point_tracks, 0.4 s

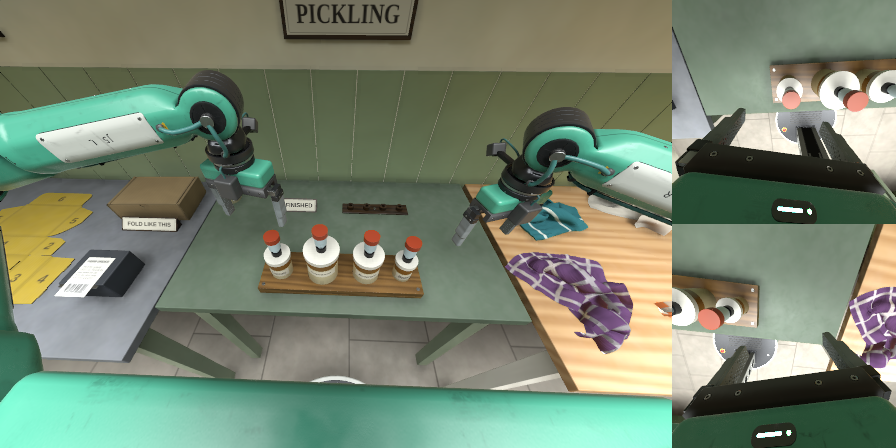R 311 20 473, 0 66 75, 97 -19 17, 110. L -166 -21 459, 0 67 74, 96 20 -18, 110. Base. Camera 587, 0 -67 -74
0: (516.6, 188.1, 0.383)
1: (455.2, 238.6, 0.462)
2: (507.8, 226.3, 0.484)
10: (234.5, 161.9, 0.370)
11: (283.1, 219.1, 0.448)
12: (226.0, 207.0, 0.471)
base: (0.000, 0.000, 0.000)

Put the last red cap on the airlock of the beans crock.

done
